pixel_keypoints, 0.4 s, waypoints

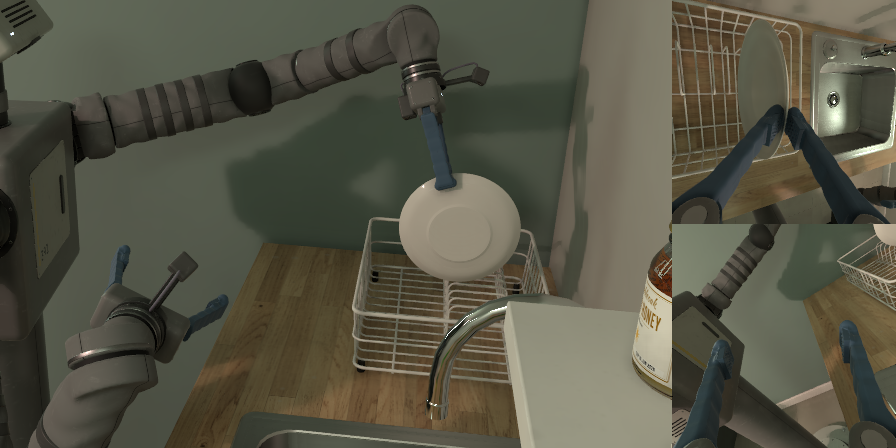R -213 76 1118, 5 -26 97, 89 46 8, 124. L 176 -68 1404, 21 97 -8, -24 -3 -97, 2. Camera 749, 5 -93 -37

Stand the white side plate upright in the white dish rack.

R310637500 L600366513616471515617472512
